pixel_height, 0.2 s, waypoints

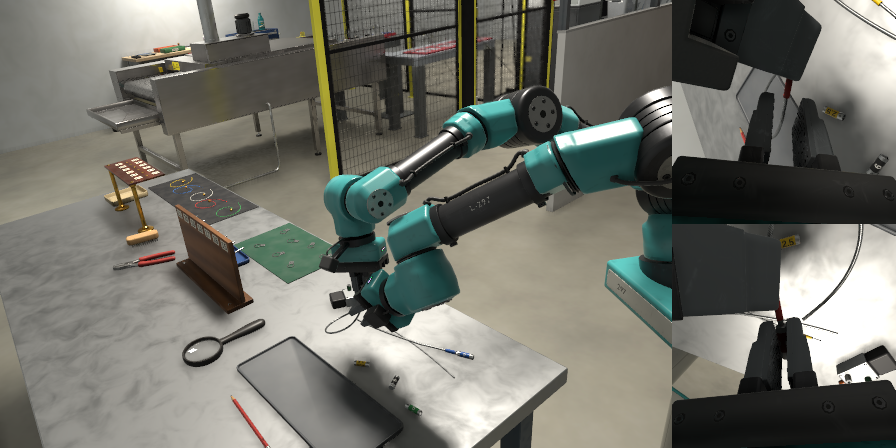R -3 548 849, 6 98 -20, -92 13 36, 9. L -10 553 793, -56 62 56, 65 74 -18, 20. Camera 673, -5 42 91, 99 11 0

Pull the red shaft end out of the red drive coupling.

R365291125500500500491 L360312114500501500500
